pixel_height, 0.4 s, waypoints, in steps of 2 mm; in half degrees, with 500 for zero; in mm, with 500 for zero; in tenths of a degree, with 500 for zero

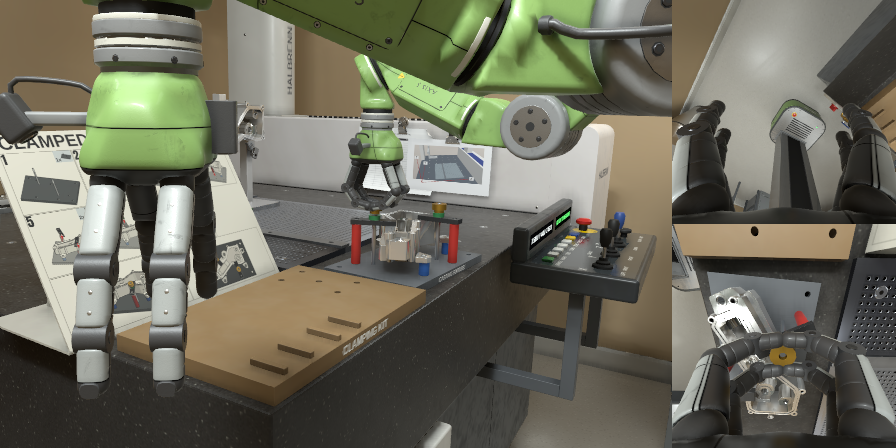R 74 190 1046, 0 100 0, -87 -1 49, 0, tips 18 -6 129, 18 5 129, -18 5 130, -18 -7 130. L -108 132 344, 0 100 0, -9 0 100, 126, tips 18 74 147, 18 -74 147, -18 -74 147, -18 74 147. Base. Camera 1157, 0 20 98, 100 -2 0

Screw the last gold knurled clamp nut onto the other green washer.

R374212482499602500500t500496500i500503500m500503499r500499499 L161316512500501500500 B500500500
